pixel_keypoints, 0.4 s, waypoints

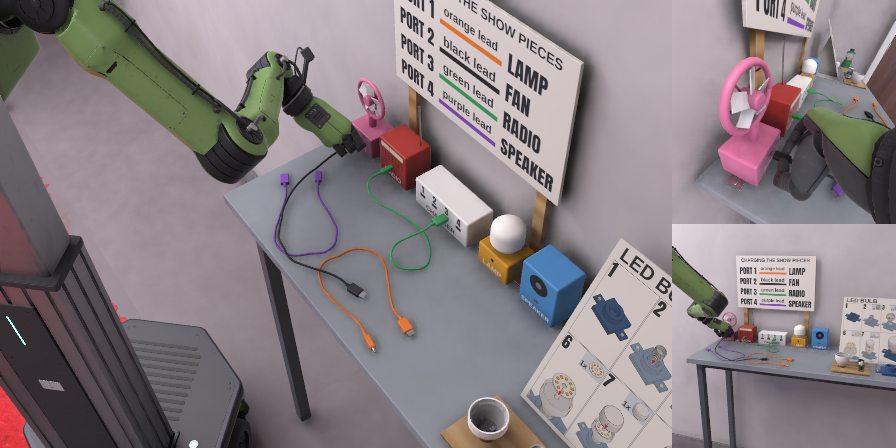R 34 -155 1627, 43 41 80, 62 51 -59, 2, tips 18 34 107, 18 57 108, 7 45 62, -10 44 56. Base. Camera 1127, -8 -67 -74

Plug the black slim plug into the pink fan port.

R493331503517375502522380504t503521487i505480485m500501500r500500500 B500500500
